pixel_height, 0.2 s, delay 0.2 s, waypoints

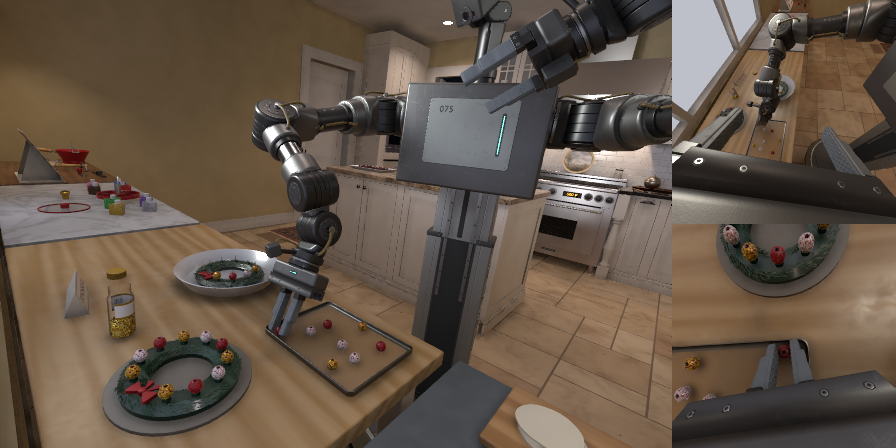R -77 368 587, -28 88 -39, -81 0 59, 18. L 228 -88 575, -69 56 47, 67 22 71, 110. Camera 389, 2 25 97, 100 -9 0

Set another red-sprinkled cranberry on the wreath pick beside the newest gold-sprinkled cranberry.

R279316041500500500498 L482091477
